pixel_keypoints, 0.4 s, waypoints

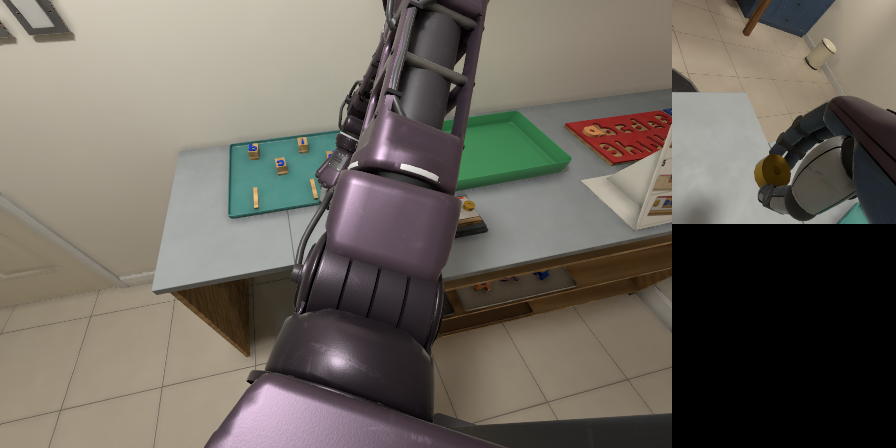R 3 -48 614, -1 64 77, -66 57 -49, 21, tips 12 21 104, 19 55 105, 5 54 105, -9 36 47, -18 35 43. Base. Head -74 53. Camera 593, 0 -60 -80

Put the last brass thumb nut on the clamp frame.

R522418488519474490521488495t502518495i499490497m500494498r500500500l500500500 B500500500
